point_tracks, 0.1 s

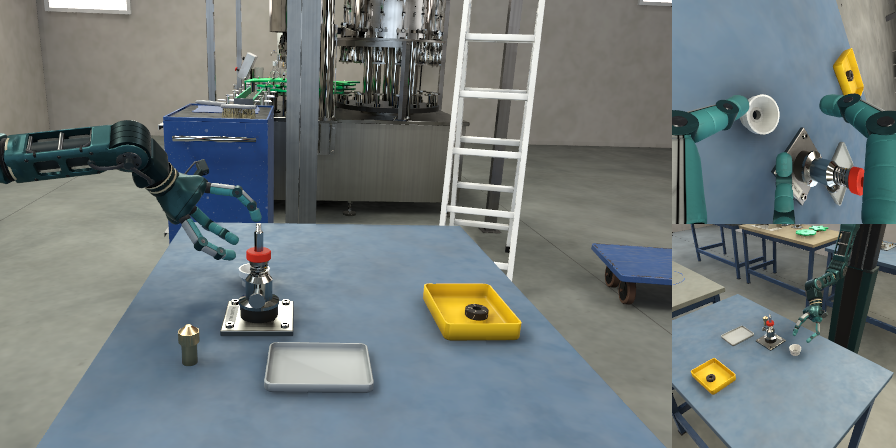R -178 21 1041, 77 58 25, 39 -13 -91, 76, tips 0 -46 153, 41 23 153, -40 23 153. Base. Camera 416, 3 -96 -28
0: (180.3, 195.3, 1.011)
1: (230.3, 237.7, 1.085)
2: (242.9, 231.6, 0.997)
3: (0.000, -0.046, 0.153)
4: (0.041, 0.023, 0.153)
5: (-0.040, 0.023, 0.153)
base: (0.000, 0.000, 0.000)

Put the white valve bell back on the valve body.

0: (183.3, 198.3, 1.012)
1: (232.9, 240.4, 1.086)
2: (245.8, 234.6, 0.998)
4: (0.041, 0.024, 0.153)
